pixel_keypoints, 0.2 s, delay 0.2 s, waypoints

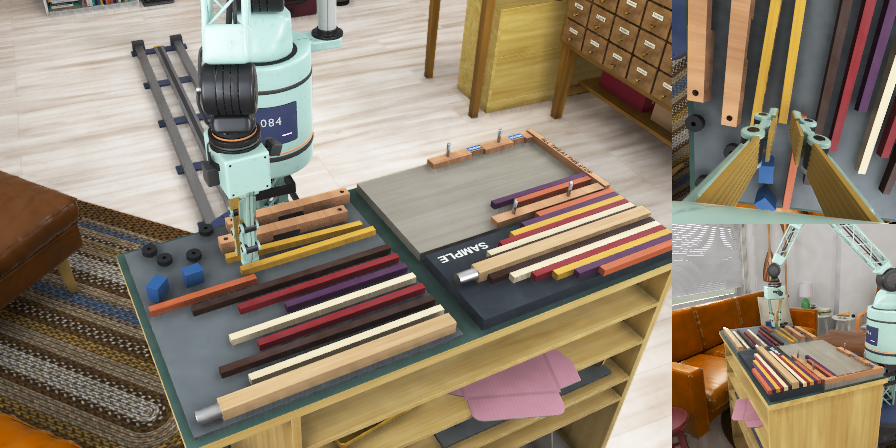R -173 46 1342, 0 79 61, 44 55 -71, 20. Camera 927, 0 -79 -61

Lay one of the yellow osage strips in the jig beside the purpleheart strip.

R407479515409545511414558517
